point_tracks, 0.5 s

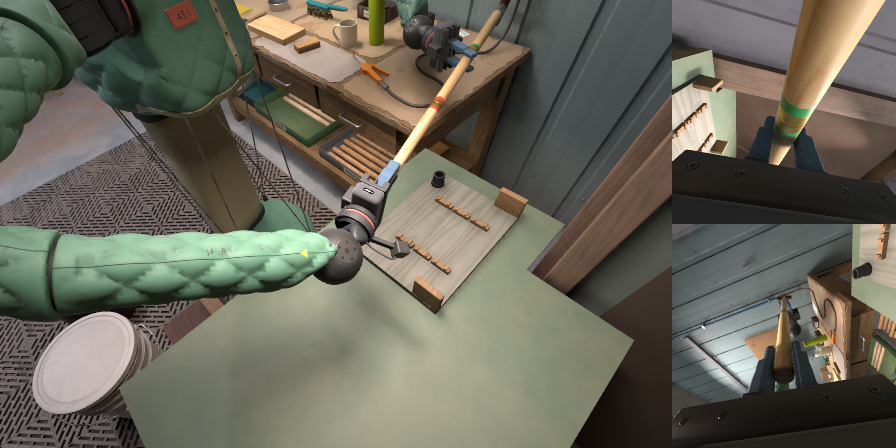R 104 -96 625, 51 -71 49, -2 56 83, 20. L 339 -414 845, 49 67 -56, -9 -60 -80, 25. Camera 752, -9 -60 -80
0: (360.4, 216.4, 0.566)
1: (392.4, 164.4, 0.608)
2: (388.9, 179.1, 0.641)
10: (437.2, 42.9, 0.913)
11: (470.4, 51.3, 0.827)
12: (466.3, 68.8, 0.863)

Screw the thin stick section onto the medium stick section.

0: (361.1, 216.4, 0.566)
1: (395.6, 171.7, 0.618)
2: (386.3, 171.5, 0.631)
10: (437.2, 42.7, 0.913)
11: (469.2, 56.2, 0.838)
12: (467.4, 64.1, 0.854)
